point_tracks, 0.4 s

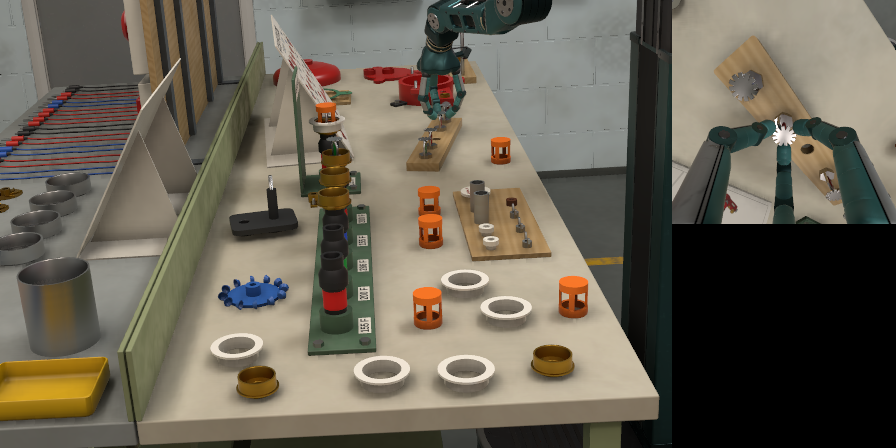R 238 -258 2356, 7 93 35, 18 34 -92, 25, tips 0 -20 152, 18 10 152, -18 10 152. Base. Camera 668, -7 -93 -35
0: (437.3, 58.6, 2.313)
1: (436.2, 108.1, 2.376)
2: (441.6, 112.7, 2.335)
3: (0.000, -0.020, 0.152)
4: (0.018, 0.010, 0.152)
5: (-0.018, 0.010, 0.152)
base: (0.000, 0.000, 0.000)

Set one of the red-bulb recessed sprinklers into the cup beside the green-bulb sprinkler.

0: (437.2, 54.1, 2.310)
1: (437.0, 104.6, 2.366)
2: (440.6, 107.6, 2.338)
3: (0.000, -0.016, 0.151)
4: (0.014, 0.008, 0.151)
5: (-0.014, 0.008, 0.151)
